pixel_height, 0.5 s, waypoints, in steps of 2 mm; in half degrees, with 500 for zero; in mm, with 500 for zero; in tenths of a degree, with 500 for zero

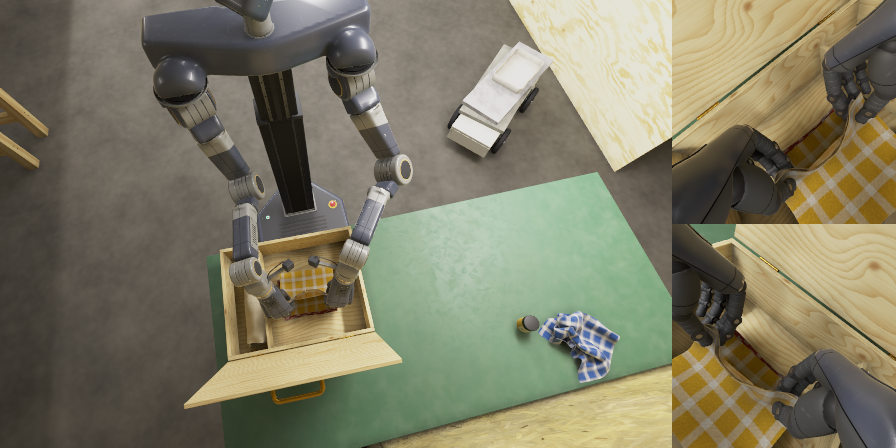R -154 1139 221, 11 94 31, 41 24 -88, 0, tips 16 43 123, 22 57 125, 5 58 125, -12 52 122, -28 54 109. L -26 1138 243, -22 94 26, 9 -24 97, 0, tips 16 -43 123, 22 -58 125, 4 -56 125, -13 -51 122, -28 -53 109. Base. Camera 2060, 0 92 39, 100 0 0

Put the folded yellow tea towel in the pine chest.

R287303454500501499500t501516493i498490496m500495498r500501500 L329297454500500499500t501484493i498512496m500505498r500500500l500500500 B500500500
